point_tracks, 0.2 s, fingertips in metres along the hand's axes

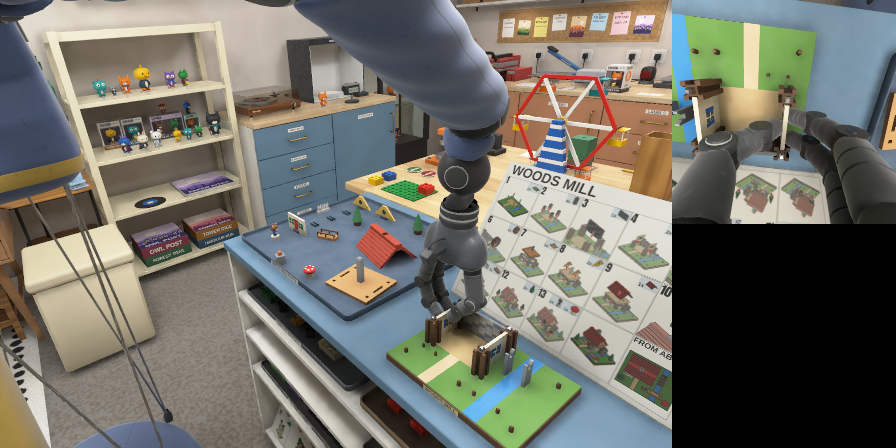R 202 153 758, 4 89 46, -62 -34 71, 1, tips 0 -12 176, 15 12 178, -15 11 178. Camera 544, -7 -90 -43
0: (453.8, 250.8, 0.703)
1: (452.3, 311.2, 0.751)
2: (442.9, 305.6, 0.766)
3 thumb: (0.000, -0.012, 0.176)
4 index: (0.015, 0.012, 0.178)
5 middle: (-0.015, 0.011, 0.178)

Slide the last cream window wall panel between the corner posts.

0: (453.7, 250.9, 0.704)
1: (453.3, 311.9, 0.749)
2: (442.0, 305.1, 0.767)
3 thumb: (0.000, -0.014, 0.176)
4 index: (0.015, 0.015, 0.178)
5 middle: (-0.015, 0.014, 0.178)
